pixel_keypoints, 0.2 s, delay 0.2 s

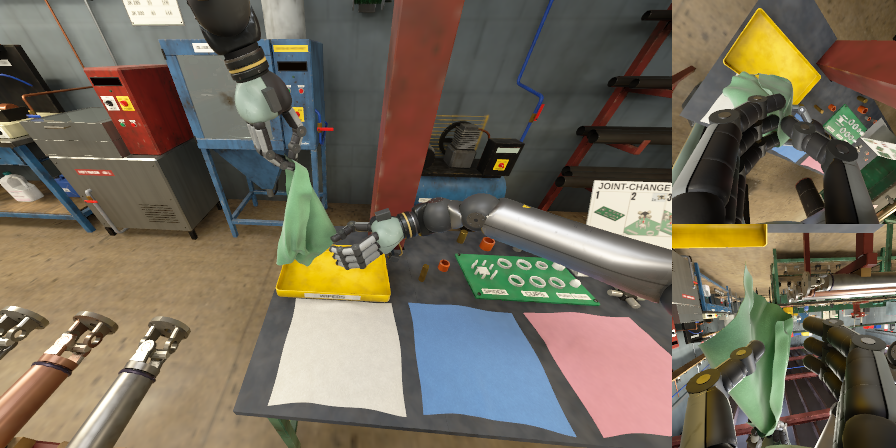R 6 52 522, -94 31 12, 9 60 -79, 40, tips 0 -29 145, 23 28 147, 0 28 146, -23 28 146. L -94 -135 453, 24 65 72, 79 -56 25, 0, tips 0 6 143, 23 -8 147, 0 -11 146, -23 -8 147. Base. Head 6 37. Camera 561, 0 -79 -61

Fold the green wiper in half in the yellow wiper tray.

R550509500499518502503547491t500500500i500500500m500500500r500500500 L424305504457396500449403501t500495498i500500500m500506498r500500500 B500500500
